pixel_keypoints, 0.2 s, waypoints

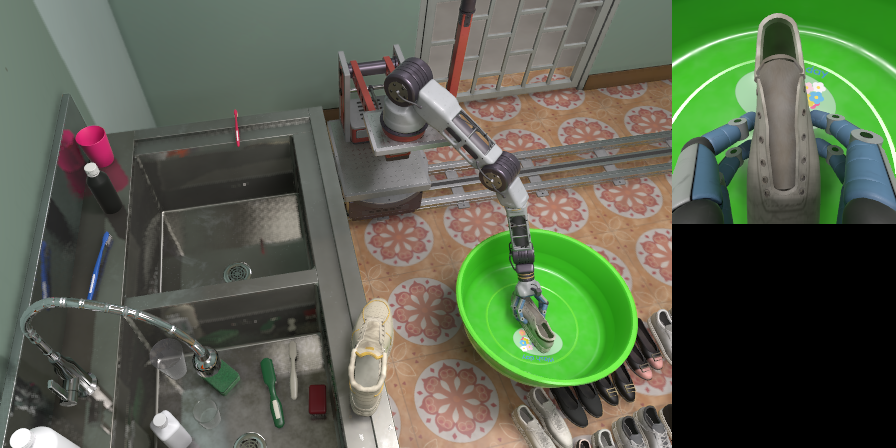R 741 352 2057, 18 97 18, -97 21 -14, 53, tips 18 -34 145, 18 35 146, -18 41 146, -18 -40 146. Base. Camera 2147, -2 -59 -80

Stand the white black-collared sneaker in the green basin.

R688593502698634502685640503t500511501i500477497m500476498r500524498 B500500500
